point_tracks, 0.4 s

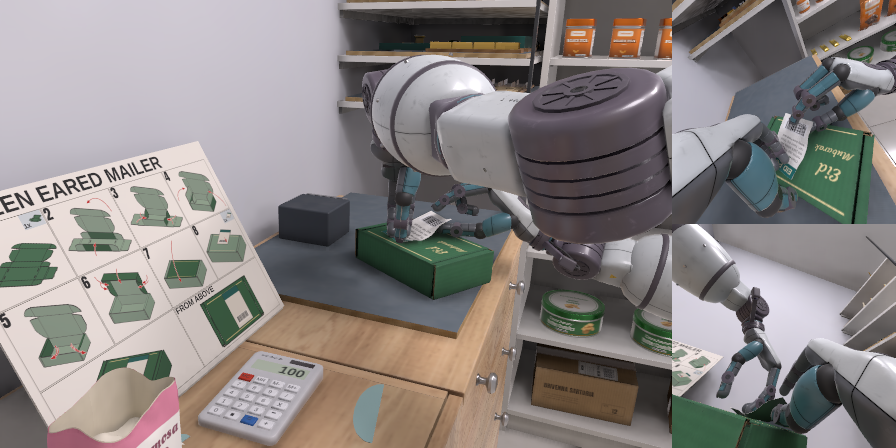R 202 -17 1045, -95 20 24, -23 -97 -8, 9, tips 23 36 154, 24 76 155, 9 54 92. L 116 9 1002, -3 99 12, -12 12 -99, 39, tips 22 -29 153, 30 -89 155, 6 -87 154. Base. Camera 422, 1 -95 -31
0: (509.6, 200.1, 1.016)
1: (445.3, 221.4, 1.046)
2: (442.0, 206.4, 1.044)
3: (0.023, 0.036, 0.154)
4: (0.024, 0.076, 0.155)
5: (0.009, 0.054, 0.092)
10: (403.1, 160.5, 0.987)
11: (399.7, 230.3, 0.973)
12: (399.9, 226.0, 1.031)
13: (0.022, -0.029, 0.153)
14: (0.030, -0.089, 0.155)
15: (0.006, -0.087, 0.154)
base: (0.000, 0.000, 0.000)

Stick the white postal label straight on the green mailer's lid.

0: (530.1, 198.2, 1.012)
1: (464.6, 217.9, 1.042)
2: (462.1, 206.5, 1.041)
3: (0.021, 0.042, 0.153)
5: (0.009, 0.054, 0.093)
10: (402.7, 164.0, 0.990)
11: (399.2, 233.7, 0.973)
12: (399.2, 229.4, 1.034)
14: (0.029, -0.095, 0.156)
15: (0.006, -0.087, 0.155)
